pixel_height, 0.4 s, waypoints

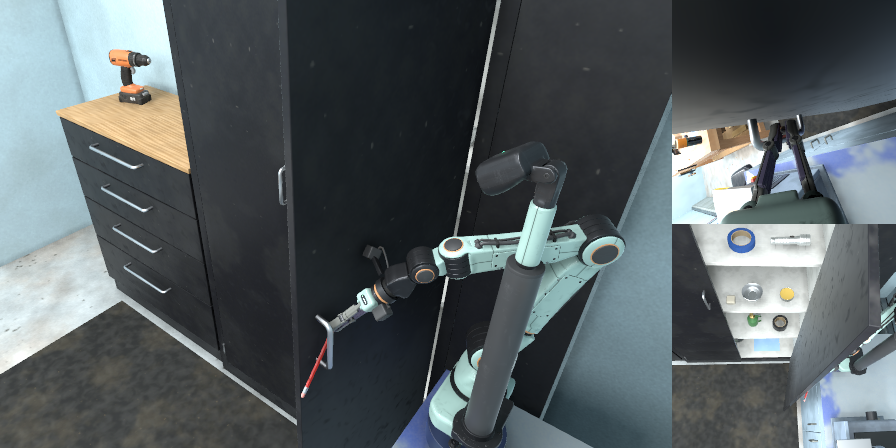R 15 641 635, -67 74 6, 62 51 59, 6. Camera 878, 1 55 83, 100 -2 0

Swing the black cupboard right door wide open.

R348329238500492498494
